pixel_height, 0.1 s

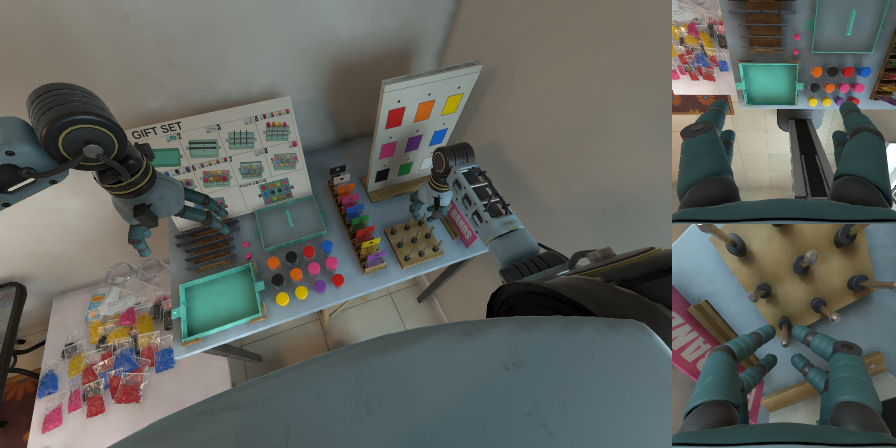R 260 670 425, 0 100 -1, -98 0 19, 16, tips 19 -16 131, 19 16 131, -19 16 131, -19 -16 131. L -264 412 224, 0 100 0, 95 0 32, 112, tips 19 66 131, 19 -66 131, -19 -66 131, -19 66 131. Base. Camera 724, 0 87 50, 100 0 0

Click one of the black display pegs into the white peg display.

R422214042500500500492t500505500i500496500m500496500r500504500 L183230312 B500500500
